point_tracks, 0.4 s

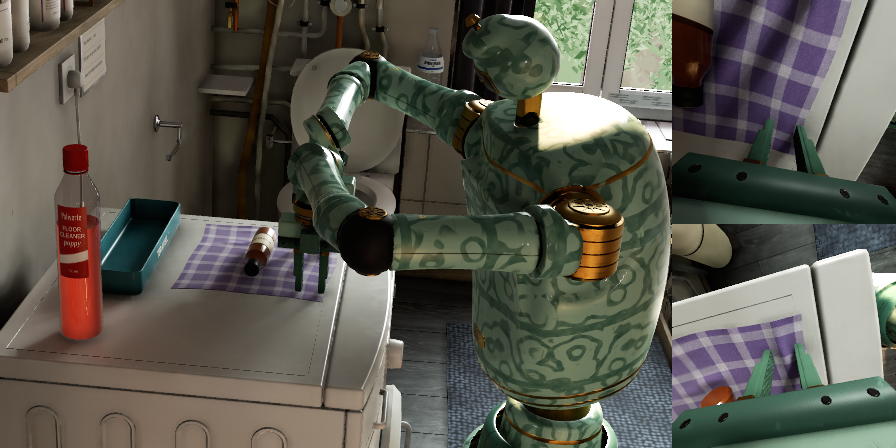R -27 27 2086, -5 92 39, 99 9 -8, 29. L -43 102 1905, -5 92 40, 99 9 -8, 28. Base. Camera 853, 6 -92 -39
0: (323.7, 177.0, 2.039)
1: (307.7, 236.1, 2.088)
2: (333.6, 238.4, 2.084)
10: (312.5, 218.3, 1.858)
11: (323.4, 284.4, 1.904)
12: (295.5, 281.7, 1.907)
base: (0.000, 0.000, 0.000)

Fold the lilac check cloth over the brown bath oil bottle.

0: (322.8, 178.5, 2.041)
1: (310.1, 237.8, 2.090)
2: (330.6, 239.5, 2.086)
10: (311.5, 220.7, 1.859)
11: (320.2, 286.3, 1.906)
12: (298.1, 284.3, 1.909)
